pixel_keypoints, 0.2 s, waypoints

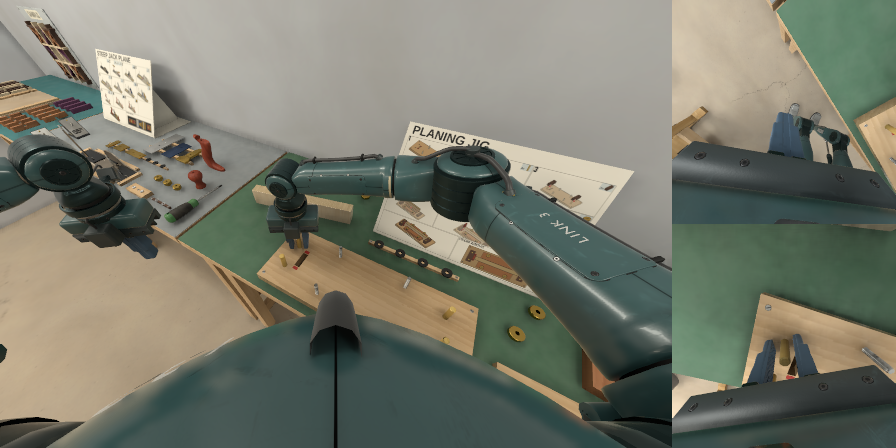R -97 50 585, -1 65 76, 100 -1 2, 26. L -380 56 455, -1 66 75, 98 -13 13, 0. Base. Head 0 49. Camera 511, 0 -66 -75

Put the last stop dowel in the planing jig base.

R455475485 L269479501
